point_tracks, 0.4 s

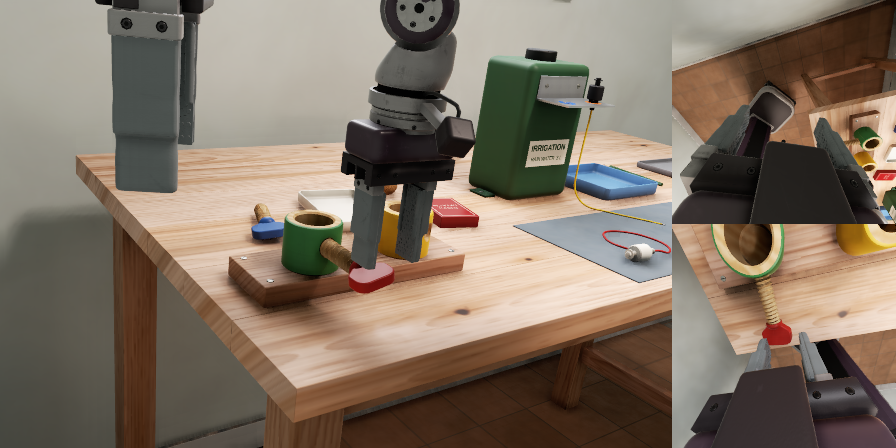R 49 24 650, -10 94 33, 84 -10 53, 42. L -98 -46 377, -10 94 33, -12 -34 93, 94. Camera 1172, 10 -94 -33
0: (402.8, 125.6, 0.610)
1: (359.3, 252.3, 0.633)
2: (411.2, 244.8, 0.666)
10: (162.2, -93.8, 0.337)
11: (170.7, 121.2, 0.430)
12: (144.6, 168.2, 0.324)

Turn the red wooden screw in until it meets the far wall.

0: (381.3, 164.9, 0.613)
1: (338.8, 289.6, 0.636)
2: (391.4, 280.3, 0.669)
10: (161.3, -93.4, 0.337)
11: (170.0, 121.6, 0.430)
12: (143.7, 168.7, 0.323)
